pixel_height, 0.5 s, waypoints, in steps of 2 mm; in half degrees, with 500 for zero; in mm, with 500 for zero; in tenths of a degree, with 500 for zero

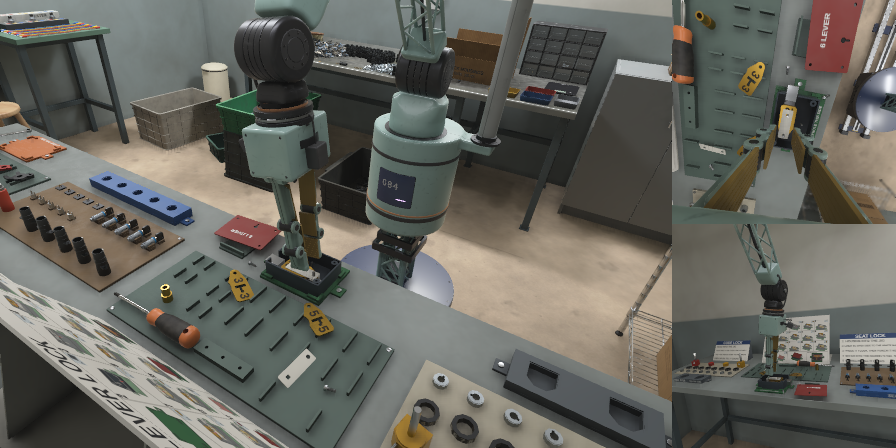R -34 458 587, 14 99 -9, 48 1 88, 32. Base. Camera 1386, 3 56 83, 100 -5 0

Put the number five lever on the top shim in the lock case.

R306253469492416509548 B500500500
